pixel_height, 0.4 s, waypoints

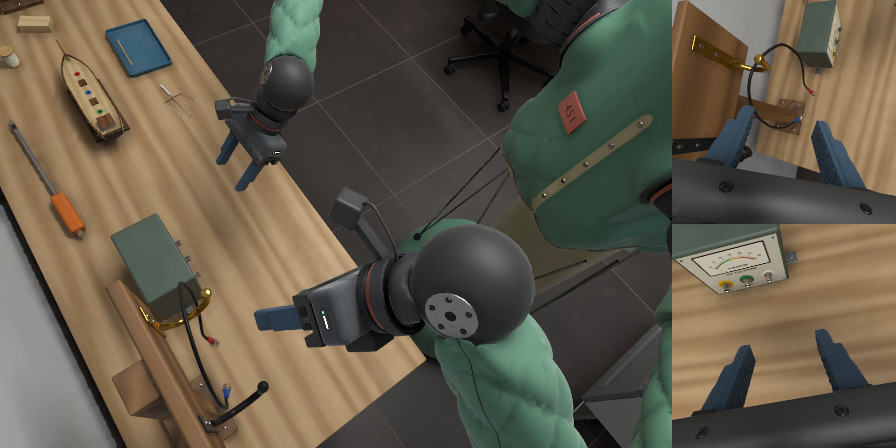R -108 736 451, -47 82 -34, -59 0 80, 59. L 8 464 121, -62 78 9, 71 51 50, 56. Camera 897, 11 90 43, 99 -12 0

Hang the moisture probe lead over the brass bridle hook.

R231171161 L345294437501500500505
